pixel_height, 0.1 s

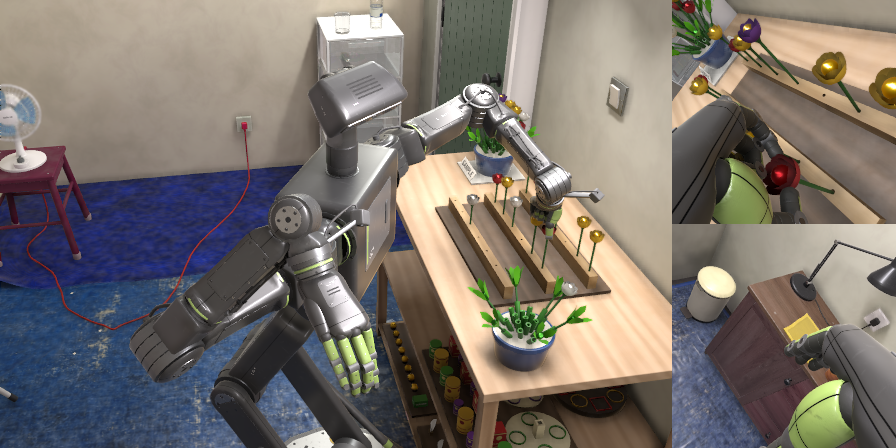R 4 715 766, -1 100 0, 57 0 -82, 96, tips 15 -12 123, 21 106 124, 4 106 125, -13 107 122, -28 104 102. L 528 984 1508, 0 100 0, -26 0 -96, 16, tips 17 -24 106, 17 -67 108, 6 -44 66, -10 -41 59, -22 -41 54. Base. Camera 1149, -1 53 85, 100 2 0

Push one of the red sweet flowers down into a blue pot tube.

R345357433t500500500 L550215215501504502497t500499499i501503499m500500500r500500501l500500501
